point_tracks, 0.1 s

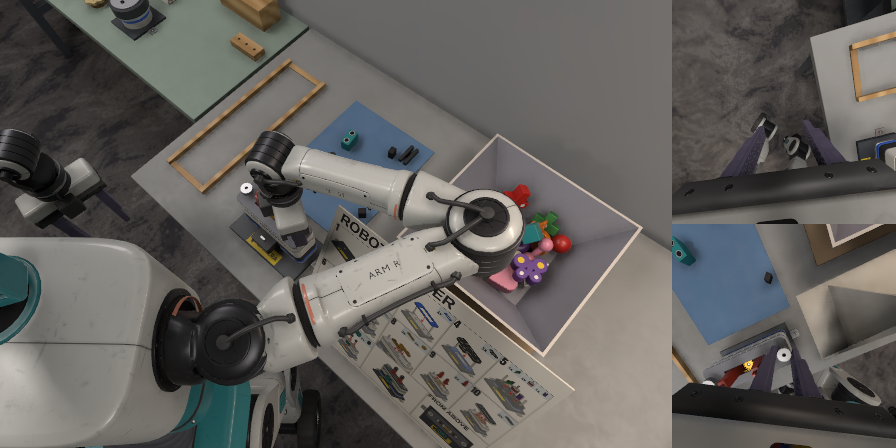R -73 17 858, 7 43 90, 25 87 -43, 26. L -468 6 896, 7 42 90, 76 -61 23, 70. Base. Camera 900, -7 -42 -90
0: (287.5, 203.0, 0.750)
1: (295.3, 221.7, 0.868)
2: (300.2, 242.3, 0.848)
10: (68.6, 197.7, 0.787)
11: (123.9, 212.5, 0.906)
12: (85.1, 239.4, 0.885)
base: (0.000, 0.000, 0.000)

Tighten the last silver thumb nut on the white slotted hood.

0: (287.6, 203.1, 0.750)
1: (296.1, 224.4, 0.865)
2: (299.7, 239.6, 0.851)
10: (68.6, 197.8, 0.787)
11: (123.9, 212.6, 0.906)
12: (85.1, 239.5, 0.885)
